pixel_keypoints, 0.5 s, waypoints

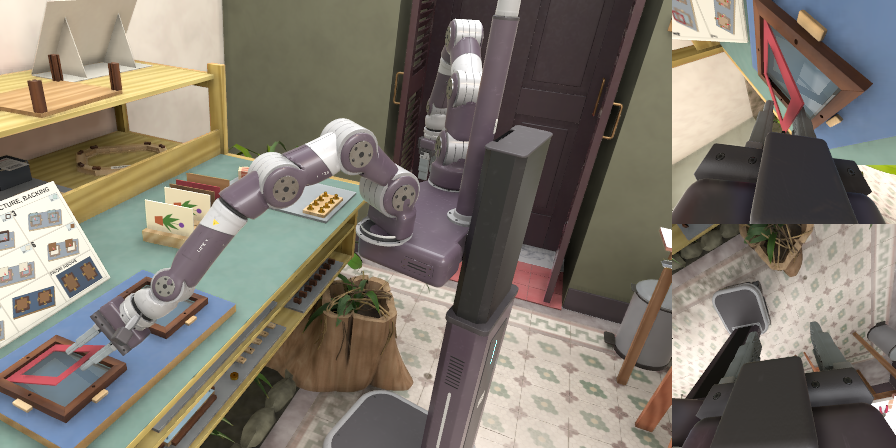R 311 -175 1709, -6 88 47, 58 -35 73, 71. L -480 248 956, -80 60 7, 60 79 10, 30. Base. Camera 786, 6 -89 -46

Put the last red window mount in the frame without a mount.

R596371500584427500596416500 L308654500268725501251695501 B500500500
